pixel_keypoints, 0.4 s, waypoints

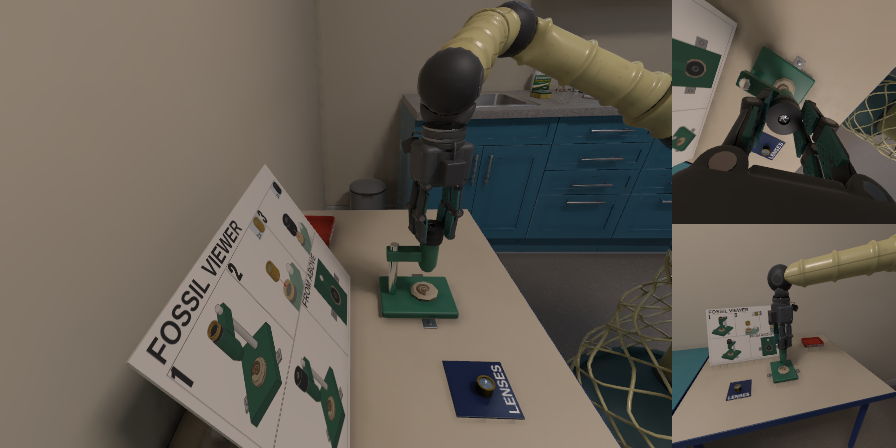R 167 3 571, 3 87 49, 98 -13 15, 39. Camera 456, -4 -87 -49

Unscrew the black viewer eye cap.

R600404502590513475598495522
